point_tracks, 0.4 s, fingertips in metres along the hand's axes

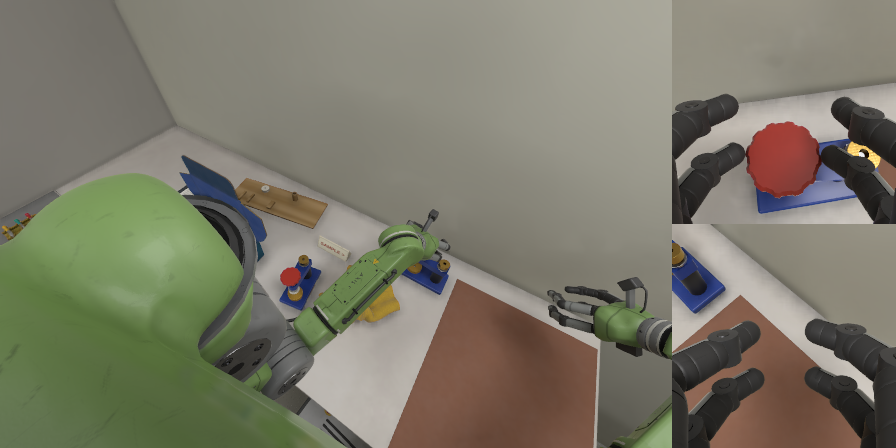R 513 172 601, -15 -9 98, 98 -16 13, 28, tips 18 -22 147, 18 22 146, -18 22 147, -18 -22 147. L 261 45 760, 51 -1 86, 73 54 -43, 59, tips 18 38 147, 18 -37 147, -18 -35 147, -18 35 146. Base. Head 39 51. Camera 1646, 0 -62 -78
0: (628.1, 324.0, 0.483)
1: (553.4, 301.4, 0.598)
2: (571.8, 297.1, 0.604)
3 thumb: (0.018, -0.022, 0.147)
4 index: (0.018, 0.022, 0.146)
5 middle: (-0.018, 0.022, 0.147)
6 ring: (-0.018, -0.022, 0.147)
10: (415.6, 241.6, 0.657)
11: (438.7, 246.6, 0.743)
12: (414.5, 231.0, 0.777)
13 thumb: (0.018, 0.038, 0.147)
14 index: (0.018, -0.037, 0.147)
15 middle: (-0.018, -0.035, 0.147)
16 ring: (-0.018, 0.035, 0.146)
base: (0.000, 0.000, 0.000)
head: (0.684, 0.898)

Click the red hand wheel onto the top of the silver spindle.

0: (628.0, 324.0, 0.483)
1: (553.2, 301.4, 0.598)
2: (571.7, 297.1, 0.604)
3 thumb: (0.018, -0.023, 0.146)
10: (416.9, 239.1, 0.649)
11: (435.9, 241.7, 0.741)
12: (419.5, 231.3, 0.763)
13 thumb: (0.018, 0.027, 0.146)
14 index: (0.018, -0.025, 0.146)
15 middle: (-0.018, -0.026, 0.146)
16 ring: (-0.018, 0.026, 0.146)
